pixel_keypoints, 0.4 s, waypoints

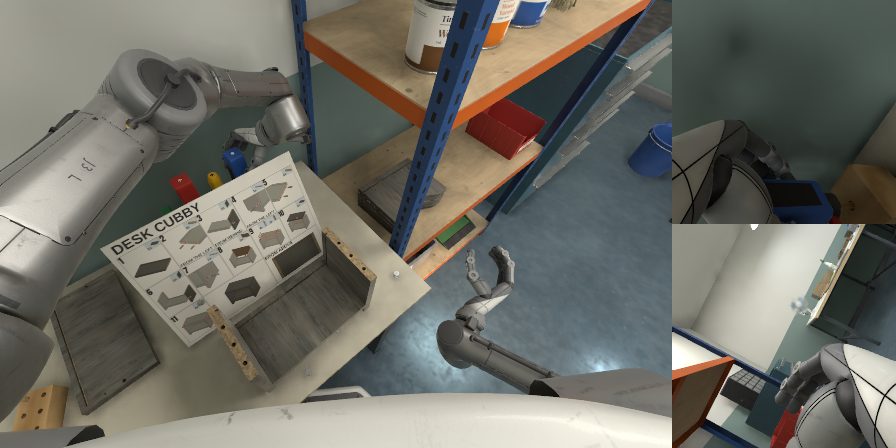R 361 70 752, -9 -93 37, 100 -8 4, 46, tips 14 20 134, 25 82 135, 6 82 135, -12 83 132. L -255 -145 829, -46 75 47, 64 65 -41, 35, tips 14 -22 133, 25 -73 136, 6 -73 136, -11 -73 131. Base. Head -5 56. Camera 1570, 0 -56 -83

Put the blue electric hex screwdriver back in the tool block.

R660617499635543500659540499t500499500i500500500m500500500r500500500 L420357499409424503401410496t513439467i496536483m500518493r501509497 B500500500
